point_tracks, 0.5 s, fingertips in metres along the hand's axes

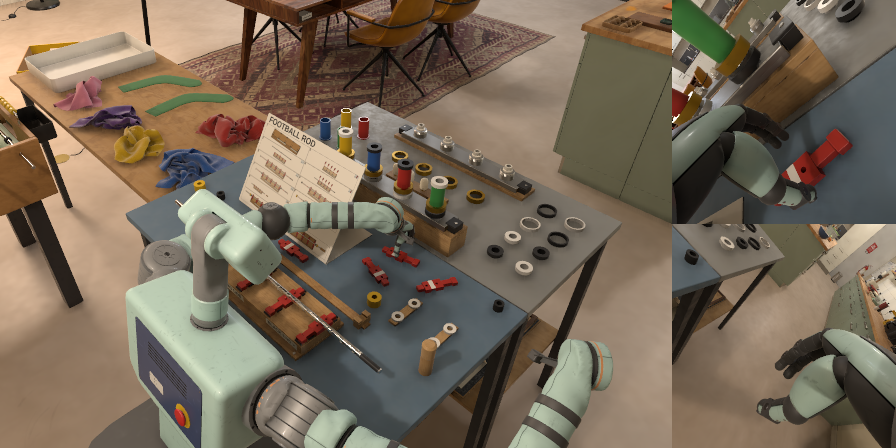R 463 315 1067, 0 77 64, 73 -43 53, 36, tips 13 15 104, 18 64 106, 4 63 105. L 190 66 1577, 0 77 64, -55 53 -64, 56, tips 13 -5 104, 17 -74 105, 3 -73 105. Base. Camera 1089, 0 -77 -64
0: (594.6, 347.5, 0.990)
1: (568.5, 395.4, 1.052)
2: (583.0, 378.2, 1.082)
3 thumb: (0.013, 0.015, 0.104)
4 index: (0.018, 0.064, 0.106)
5 middle: (0.004, 0.063, 0.105)
10: (405.4, 213.2, 1.501)
11: (395.5, 253.8, 1.553)
12: (408.2, 239.0, 1.601)
13 thumb: (0.013, -0.005, 0.104)
14 index: (0.017, -0.074, 0.105)
15 middle: (0.003, -0.073, 0.105)
base: (0.000, 0.000, 0.000)

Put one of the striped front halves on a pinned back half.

0: (594.7, 347.6, 0.990)
1: (568.6, 395.5, 1.052)
2: (583.1, 378.3, 1.082)
4 index: (0.018, 0.063, 0.106)
5 middle: (0.004, 0.064, 0.105)
10: (405.2, 220.9, 1.517)
11: (396.2, 259.4, 1.574)
12: (406.5, 247.2, 1.614)
13 thumb: (0.013, -0.012, 0.104)
14 index: (0.017, -0.067, 0.105)
15 middle: (0.003, -0.066, 0.105)
